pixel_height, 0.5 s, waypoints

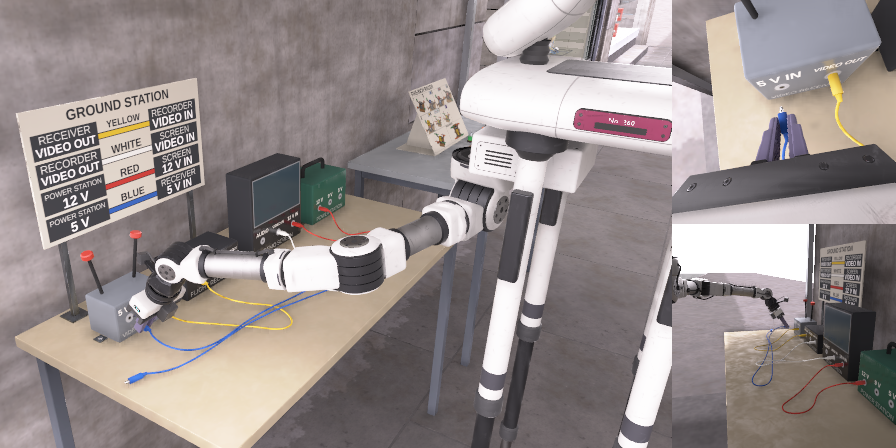R -403 727 1076, -46 84 29, 53 0 85, 11. Base. Camera 785, 1 41 91, 100 -2 0

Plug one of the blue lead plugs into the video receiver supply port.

R138318060500498500489 B500500500
